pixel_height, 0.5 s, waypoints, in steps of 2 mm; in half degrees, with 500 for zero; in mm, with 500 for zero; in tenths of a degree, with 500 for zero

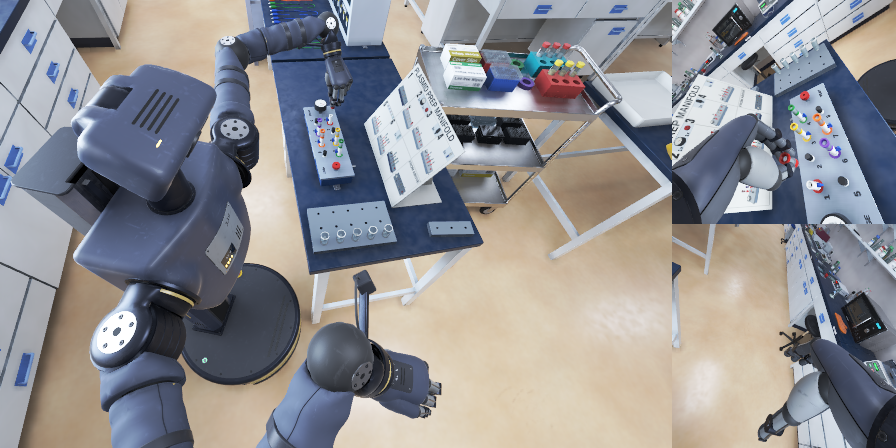R 144 553 38, 0 100 0, 98 0 -18, 96, tips 15 -12 123, 21 106 124, 4 106 125, -13 107 122, -28 104 102. L 55 692 905, 0 100 -1, -46 0 89, 4, tips 15 -36 124, 24 -56 126, 6 -56 125, -10 -43 56, -22 -42 51. Base. Camera 1663, 8 86 51, 100 -9 0

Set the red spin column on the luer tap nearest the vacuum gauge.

R390373555 L331102471501487500496t502488496i499508497m500505497r500500500l501501500 B500500500
